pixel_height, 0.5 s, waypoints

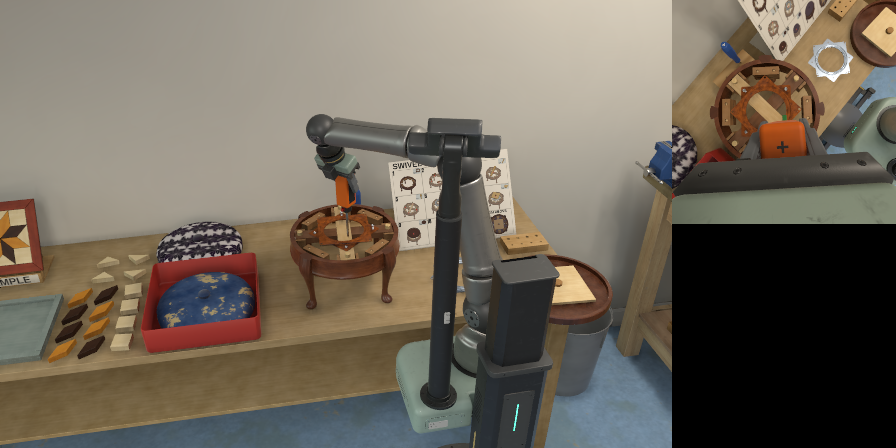R -6 836 1522, 27 91 33, 78 0 -62, 42. Base. Camera 1224, -2 53 85, 100 5 0

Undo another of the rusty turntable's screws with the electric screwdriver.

R344190377500500500490
